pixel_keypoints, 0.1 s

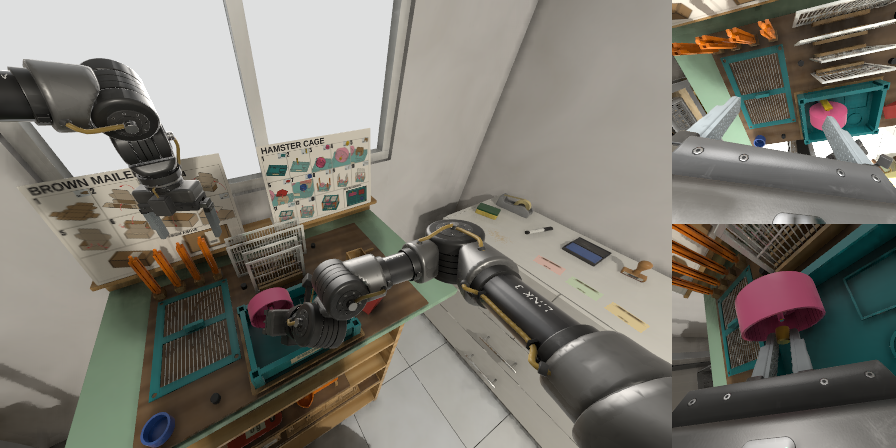R -150 233 567, -58 26 77, 81 18 56, 17. L -335 18 527, 0 78 63, 100 -3 4, 110. Base. Camera 1481, 0 -78 -63

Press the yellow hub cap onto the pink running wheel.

R461644501436640509443638492 L330441500 B500500500
